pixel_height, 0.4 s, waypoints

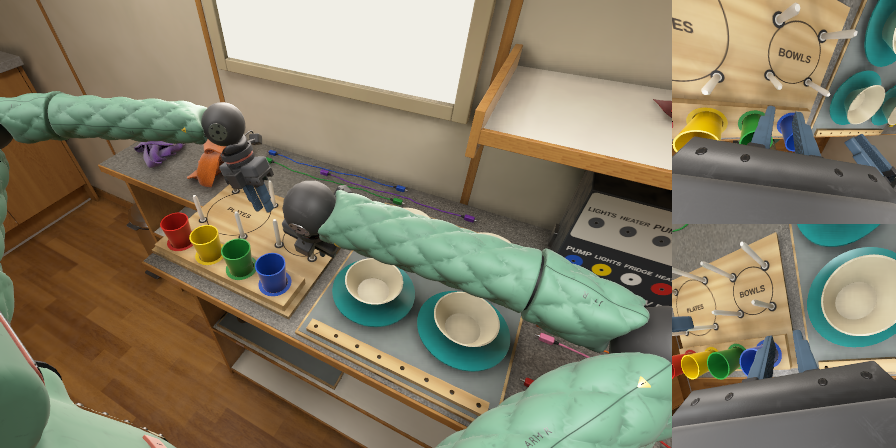R -59 601 559, -3 90 43, 87 23 -43, 26. L -189 599 693, 26 95 -15, 83 -30 -46, 26. Base. Camera 765, -2 69 72, 100 3 0

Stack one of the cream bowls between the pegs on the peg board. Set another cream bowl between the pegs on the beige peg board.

R385268159492496519500 L307226155489500479500 B500500500
